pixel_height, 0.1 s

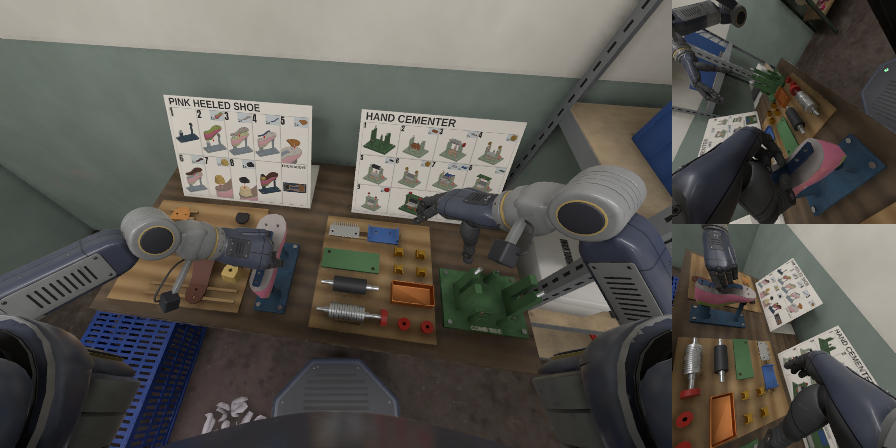R 204 446 259, 0 100 0, -64 0 77, 96, tips 15 -12 123, 21 106 124, 4 106 125, -13 107 122, -28 104 102. L -159 543 259, 3 92 39, -99 -3 14, 5, tips 17 -33 106, 18 -60 109, 6 -45 63, -10 -43 56, -22 -42 51. Base. Head 0 57. Camera 697, 0 84 54, 100 0 0

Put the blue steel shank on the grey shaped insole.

R441236251 L263258154500500498495t501491495i502510495m500500500r500500500l500500500 B500500500
